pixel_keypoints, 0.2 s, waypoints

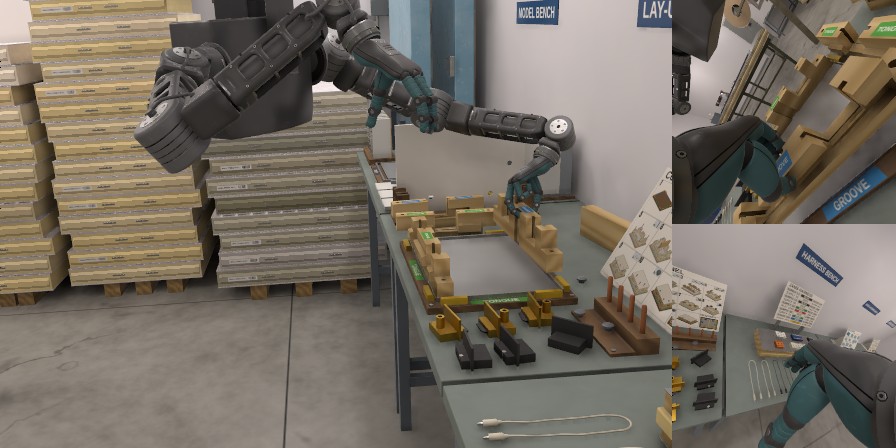R 107 -168 1102, 6 95 30, 80 14 -59, 96, tips 15 -12 123, 21 106 124, 4 106 125, -13 107 122. L 484 -30 1700, 7 99 -12, 100 -7 3, 24, tips 16 -29 123, 23 -68 125, 6 -67 125, -11 -43 56. Base. Camera 657, -6 -95 -30

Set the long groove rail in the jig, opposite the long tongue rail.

R561236500534345500594350500 L683423503693491503682492503t503464483i498519493m500521490r500500500
